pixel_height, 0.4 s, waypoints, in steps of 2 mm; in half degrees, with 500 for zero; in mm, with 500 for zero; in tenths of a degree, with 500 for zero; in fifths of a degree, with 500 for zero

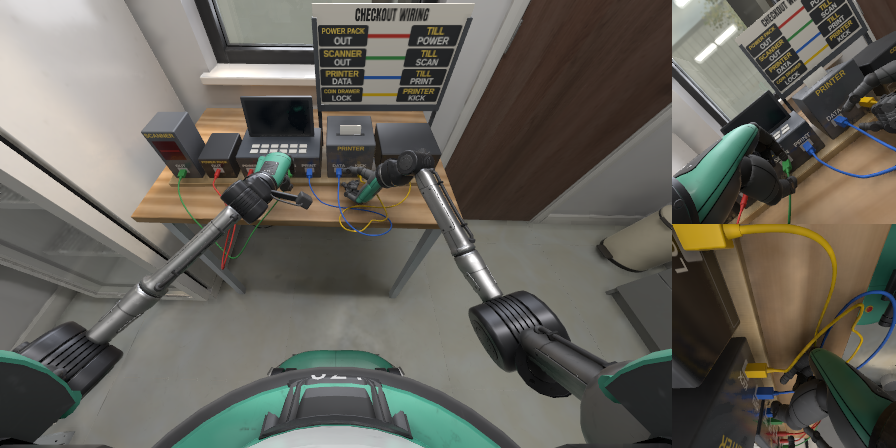R 28 447 476, -76 18 63, 0 96 -28, 15, tips 15 26 124, 15 68 125, 6 43 73, -10 41 65, -21 39 59. L -121 422 449, 8 86 50, -12 50 -86, 13, tips 15 -27 124, 15 -67 125, 6 -43 74, -10 -41 66, -21 -39 59. Base. Head 0 49. Camera 1305, 0 82 58, 100 0 0

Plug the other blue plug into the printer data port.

R346180442509500501499t500500500i499500501m500500500r500499500l500500500 L290177442t500500500i499501500m500499500r500500500l500500499 B500500500 E499500
